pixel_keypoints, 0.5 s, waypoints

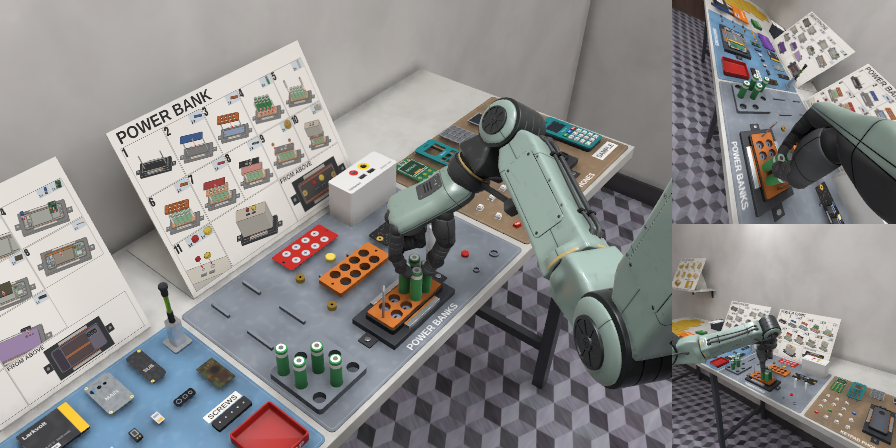R 124 67 1099, 3 77 63, -100 5 -2, 4, tips 20 40 148, 22 72 150, 8 54 76, -13 51 67. Base. Camera 1665, -3 -77 -64

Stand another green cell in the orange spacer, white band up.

R583473501585564501573565501t500501500i500499500m500499501r500500500 B500500500
